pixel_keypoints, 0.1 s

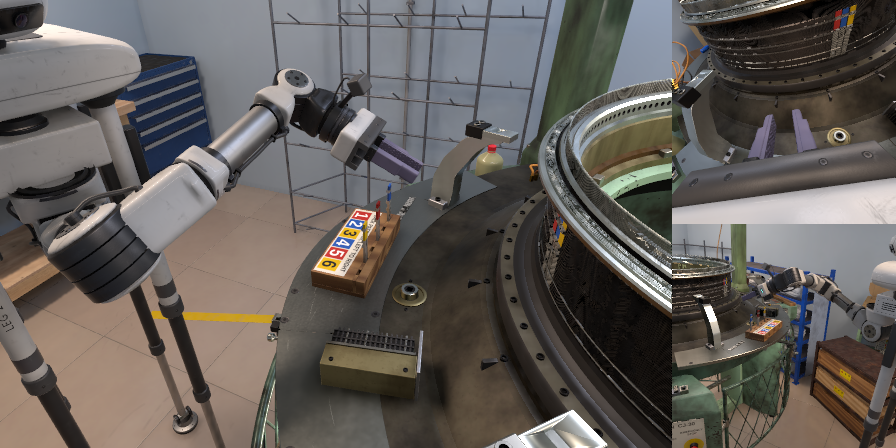R 119 -86 695, 85 52 -1, -33 52 -79, 24. Base. Camera 1575, -4 -84 -53

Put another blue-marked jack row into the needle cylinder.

R499355563560405559554421563 B500500500
